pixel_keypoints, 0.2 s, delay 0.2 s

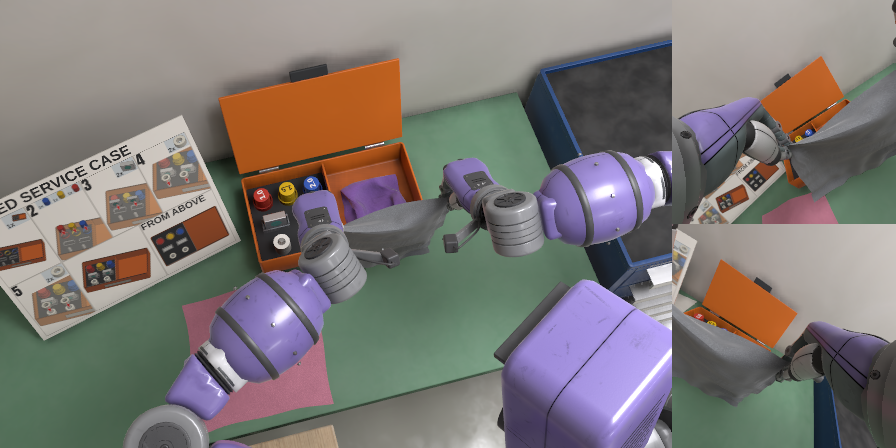R 186 -37 1131, -4 29 96, -25 -93 27, 0, tips 14 42 126, 25 50 126, 7 52 126, -10 43 56. L -18 8 1108, -2 27 96, 24 94 -25, 0, tips 14 -40 124, 22 -49 125, 5 -46 124, -12 -47 122. Base. Camera 1300, -3 -41 -91

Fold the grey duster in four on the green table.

R626422495614469496610452496t503521492i496490496m499492496r500500500 L486473501t503483494i499512495m500503499r500500500 B500500500
